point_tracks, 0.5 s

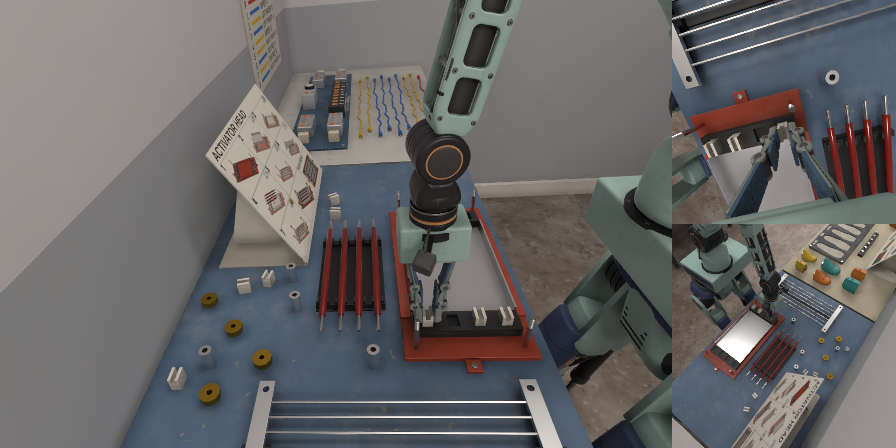R 149 137 667, 9 81 57, -100 5 8, 16. Base. Camera 564, -8 -81 -57
0: (429.7, 250.3, 0.598)
1: (437.8, 307.2, 0.666)
2: (415.3, 307.9, 0.669)
base: (0.000, 0.000, 0.000)

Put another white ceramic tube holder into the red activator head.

0: (430.1, 254.4, 0.601)
1: (440.9, 310.3, 0.669)
2: (412.2, 311.2, 0.673)
